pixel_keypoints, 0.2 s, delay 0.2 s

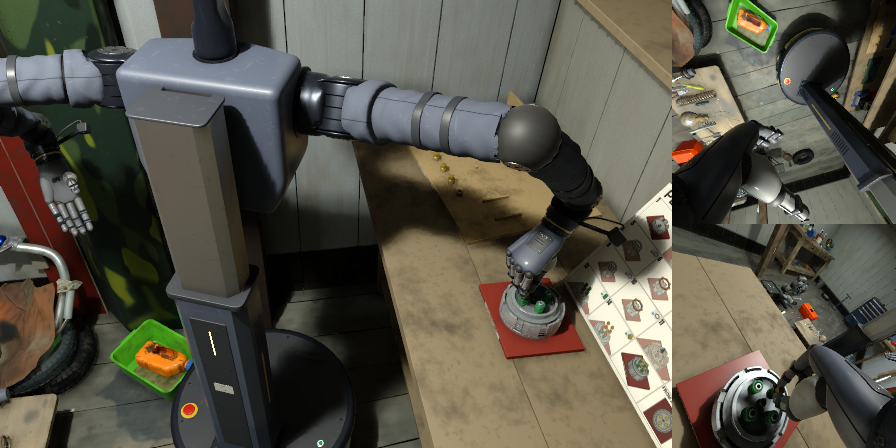R 380 133 1173, 1 73 69, -82 40 -41, 2, tips 14 34 124, 16 56 126, 7 45 63, -10 43 57, -22 42 52. L -576 -33 1333, 59 61 -52, 9 -70 -71, 96, tips 15 12 123, 21 -106 124, 4 -106 125, -13 -107 122, -28 -104 102. Base. Camera 1798, -1 -73 -69

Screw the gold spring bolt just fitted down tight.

R703536500689590505690607495t500494500i499508499m500500502r500500502l500499501 L228432500 B500500500
